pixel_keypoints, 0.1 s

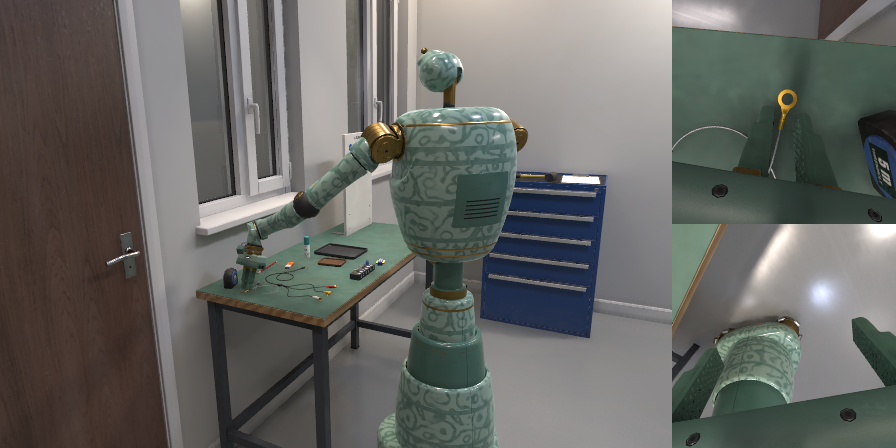R 461 3 2175, 2 97 24, 94 -10 32, 110. L -331 230 1806, -19 98 -4, -79 -13 60, 18. Base. Camera 669, -2 -97 -24

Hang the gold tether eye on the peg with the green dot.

R602460500 L417544500407590500414593500 B500500500
